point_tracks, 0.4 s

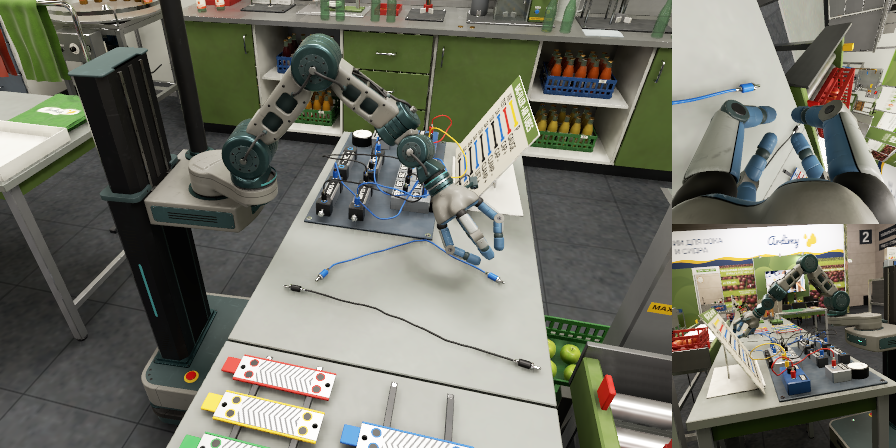R 319 57 1000, 55 83 -9, -20 3 -98, 35, tips 0 -27 158, 27 0 158, 0 27 157, -27 0 157. Base. Camera 1584, -1 -81 -59
0: (452.3, 203.2, 1.010)
1: (483.1, 248.6, 1.027)
2: (486.1, 250.8, 0.973)
3: (0.000, -0.027, 0.158)
4: (0.027, 0.000, 0.158)
5: (0.000, 0.027, 0.157)
6: (-0.027, 0.000, 0.157)
base: (0.000, 0.000, 0.000)

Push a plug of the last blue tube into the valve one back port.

0: (459.3, 209.0, 1.042)
1: (490.7, 252.9, 1.053)
2: (493.0, 254.6, 0.999)
5: (0.000, 0.028, 0.157)
6: (-0.027, 0.000, 0.158)
